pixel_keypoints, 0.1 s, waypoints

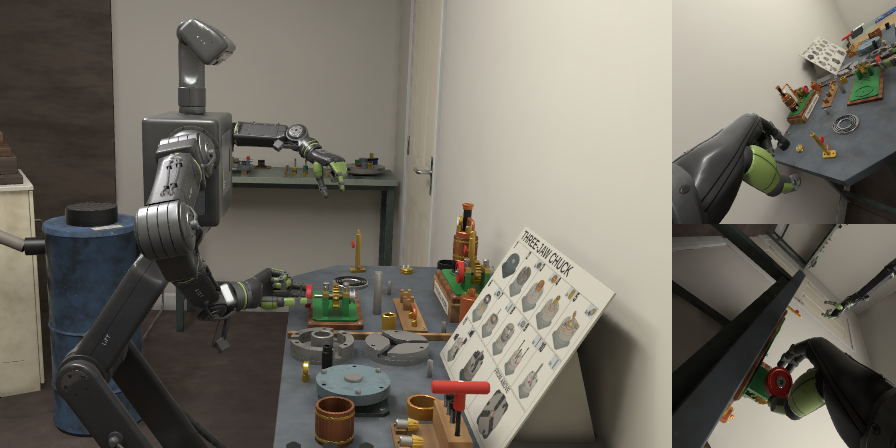R -69 158 1592, 100 3 4, -3 -20 98, 43, tips 16 16 125, 24 74 125, 6 74 125, -10 43 56, -22 42 51. L -7 -97 2089, 26 96 -10, -64 25 73, 35, tips 15 -13 125, 15 -81 126, 6 -43 74, -10 -40 66, -21 -39 60. Base. Camera 546, 3 -98 -21

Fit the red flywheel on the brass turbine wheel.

R414605499469611504468601495t500514498i499494499m500494499r500500500l501499500 L486389500492451499502445502t500501500i500500500m500500500r500500500l500500500 B499499500
